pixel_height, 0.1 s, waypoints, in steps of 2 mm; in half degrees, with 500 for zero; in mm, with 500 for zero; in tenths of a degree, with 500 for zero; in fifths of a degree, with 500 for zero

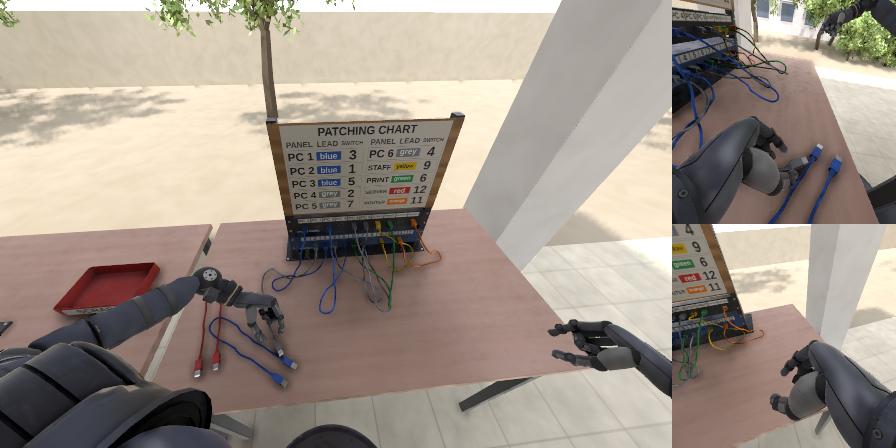R 446 476 174, -57 77 30, 47 0 88, 17, tips 15 24 124, 15 70 125, 6 43 74, -10 40 66, -21 39 60. L -175 629 256, 33 72 -61, -88 1 -47, 17, tips 15 -24 125, 15 -69 126, 7 -44 74, -9 -41 66, -21 -39 60. Base. Head 20 42. Camera 1471, 0 67 74, 100 0 0

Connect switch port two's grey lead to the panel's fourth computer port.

R558342497501500500499t500500500i500500500m501499500r500500500l500500500 L276338407500489500499t500500500i500499500m500500499r500500500l500499499 B500500500 E499500
